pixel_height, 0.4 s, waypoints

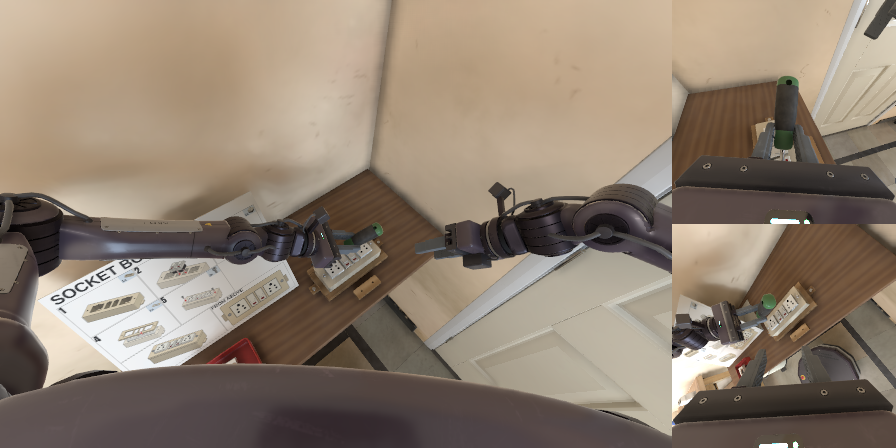R 193 526 279, -58 78 23, 81 58 8, 50. L 39 625 356, 77 56 30, 34 5 -94, 27. Base. Head 4 57. Camera 770, 0 84 55, 100 0 0

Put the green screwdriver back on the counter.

R455242232512522458500 L346218102479463517473 B500500500
